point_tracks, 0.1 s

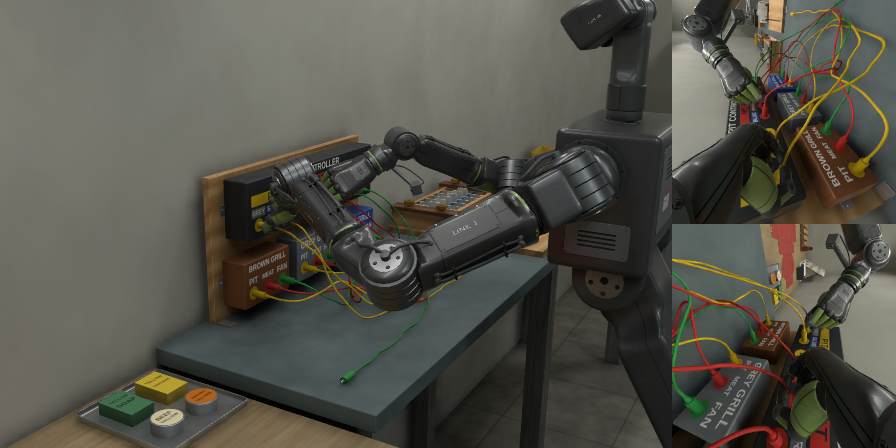R -24 -37 1765, -63 53 56, -52 24 -82, 0, tips 19 36 104, 20 54 106, 6 44 66, -10 41 59, -22 40 54. L -134 10 1593, -63 54 56, -52 23 -82, 0, tips 19 -36 105, 19 -55 107, 7 -44 65, -10 -42 58, -22 -41 52. Base. Camera 653, 0 -96 -28
0: (359.1, 176.1, 1.698)
1: (326.6, 205.5, 1.773)
2: (321.8, 207.5, 1.757)
3: (0.019, 0.036, 0.104)
4: (0.020, 0.054, 0.106)
5: (0.006, 0.044, 0.066)
6: (-0.010, 0.041, 0.059)
7: (-0.022, 0.040, 0.054)
10: (305.2, 195.0, 1.526)
11: (265.9, 229.1, 1.585)
12: (271.7, 226.8, 1.602)
13: (0.019, -0.036, 0.105)
14: (0.019, -0.055, 0.107)
15: (0.007, -0.044, 0.065)
16: (-0.010, -0.042, 0.058)
17: (-0.022, -0.041, 0.052)
base: (0.000, 0.000, 0.000)

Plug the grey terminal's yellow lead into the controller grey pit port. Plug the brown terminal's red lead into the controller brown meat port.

0: (362.3, 176.6, 1.696)
1: (331.2, 205.6, 1.776)
2: (324.3, 208.4, 1.753)
3: (0.018, 0.030, 0.107)
4: (0.018, 0.064, 0.107)
5: (0.006, 0.043, 0.073)
6: (-0.010, 0.040, 0.066)
7: (-0.022, 0.039, 0.060)
10: (309.1, 196.7, 1.522)
11: (268.2, 231.7, 1.576)
12: (276.5, 228.2, 1.600)
13: (0.017, -0.029, 0.108)
14: (0.017, -0.064, 0.108)
15: (0.007, -0.044, 0.071)
16: (-0.010, -0.040, 0.066)
17: (-0.021, -0.040, 0.059)
base: (0.001, 0.000, 0.000)
